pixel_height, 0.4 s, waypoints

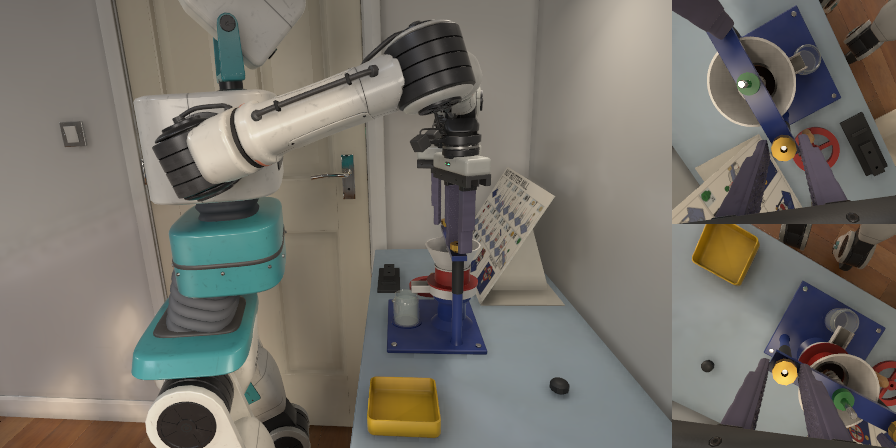R 216 274 794, 0 100 0, -22 0 97, 37. L 238 274 964, 0 100 0, -89 0 46, 37. Base. Camera 495, -2 27 96, 100 6 0

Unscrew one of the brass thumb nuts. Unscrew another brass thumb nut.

R457242221500603499500 L447218221500603500500
